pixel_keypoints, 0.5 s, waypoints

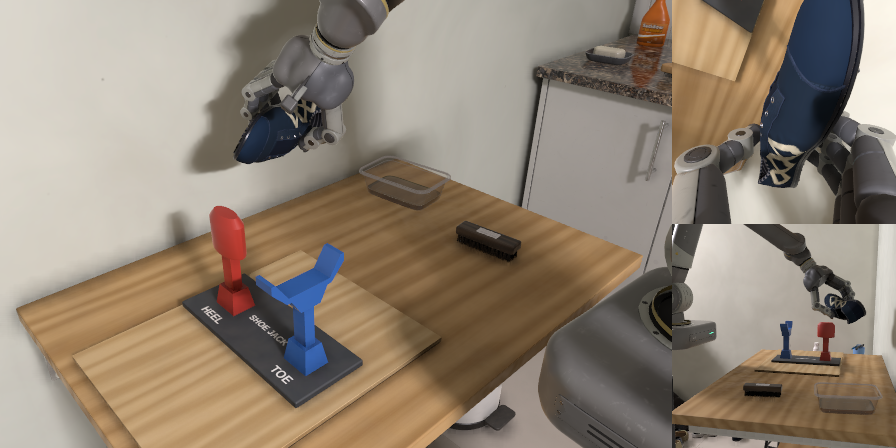R -77 -157 947, -39 46 80, -80 -59 -5, 55, tips 0 -40 175, 30 39 177, 0 39 178, -30 39 177. Base. Camera 588, -1 -87 -49

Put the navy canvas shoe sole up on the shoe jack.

R506293432451365414426315384t500523494i500490498m500488498r500487497 B500500500
